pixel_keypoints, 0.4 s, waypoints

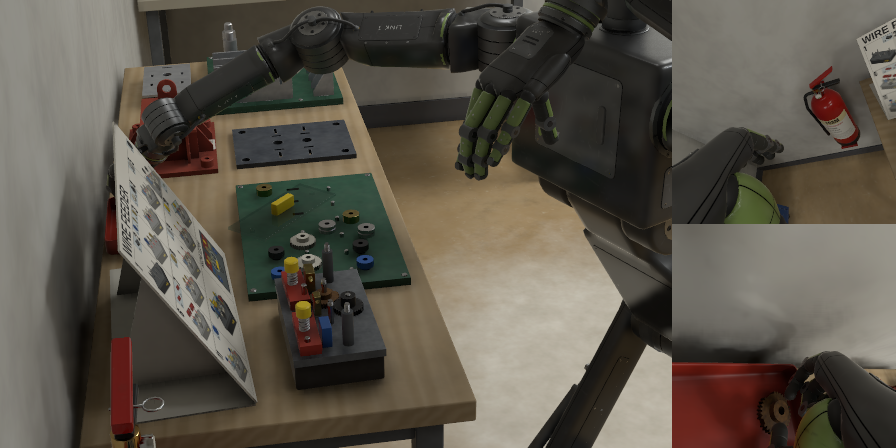R -360 -29 1963, 11 81 58, -85 -22 48, 15, tips 17 26 106, 18 67 107, 6 44 66, -10 42 59, -22 41 54. L 187 -82 1168, 4 88 47, 85 -28 45, 96, tips 15 12 123, 21 -106 124, 4 -106 125, -13 -107 122, -28 -104 102. Base. Camera 1766, -4 -88 -47

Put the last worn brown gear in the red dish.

R288342487312431486295424488t500500500i499501501m500500506r500499503l500500503 L674227500711366500628406500 B500500500
